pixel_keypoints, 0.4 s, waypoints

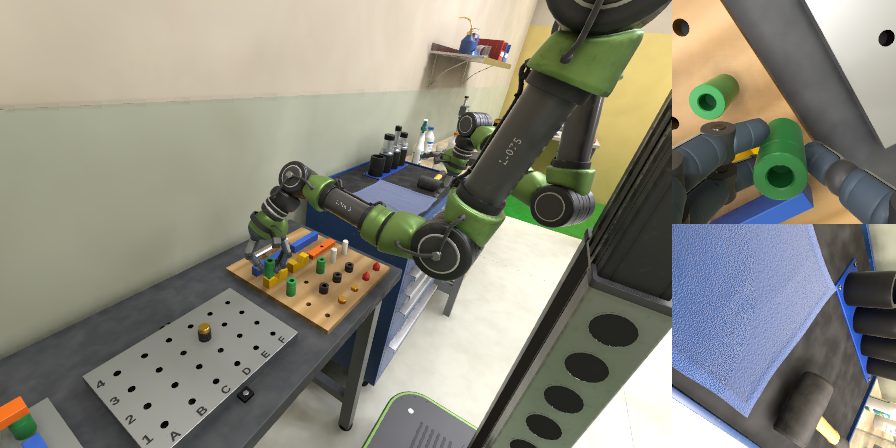R 341 -177 1151, -40 24 88, -20 -96 17, 126, tips 0 -75 146, 12 74 147, -12 74 147. L -167 104 801, -9 87 48, -95 7 -31, 17, tips 0 18 145, 12 -17 147, -12 -15 146. Base. Camera 1439, 11 -88 -47

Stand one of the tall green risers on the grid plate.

R618405500598454500588397500t500500500i500500500m500500500 L388520435388587441397582441t500491497i500509497m500507498 B500500500
